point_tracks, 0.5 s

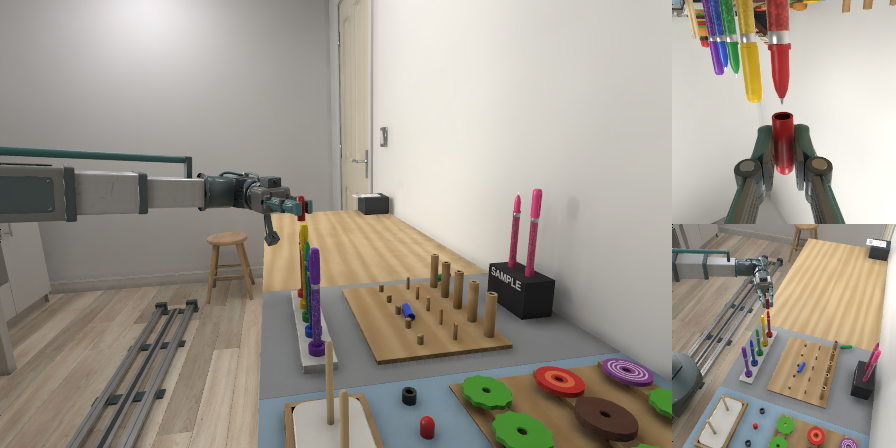R -67 -32 715, 64 19 -74, 77 -16 62, 13. Base. Camera 1141, -2 -97 -22
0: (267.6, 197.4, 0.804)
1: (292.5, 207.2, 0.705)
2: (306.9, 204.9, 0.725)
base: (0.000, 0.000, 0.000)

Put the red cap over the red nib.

0: (268.5, 207.8, 0.807)
1: (296.3, 218.5, 0.712)
2: (304.9, 216.9, 0.725)
